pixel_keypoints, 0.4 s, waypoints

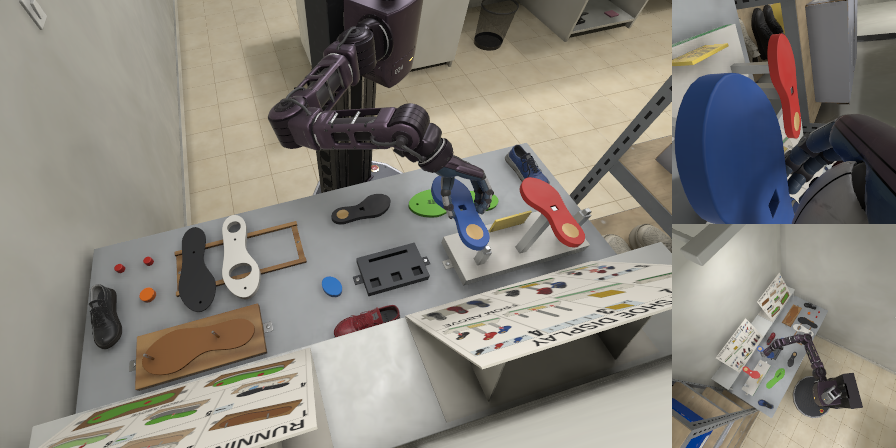R 250 -29 683, 20 93 30, 96 -25 11, 39, tips 13 11 105, 17 64 105, 4 63 105, -10 58 103, -23 60 92. Base. Camera 1640, -4 -54 -84

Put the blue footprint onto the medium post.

R621384500616481501637472499t500513498i500492499m500495499r500500500l500500500 B552608499
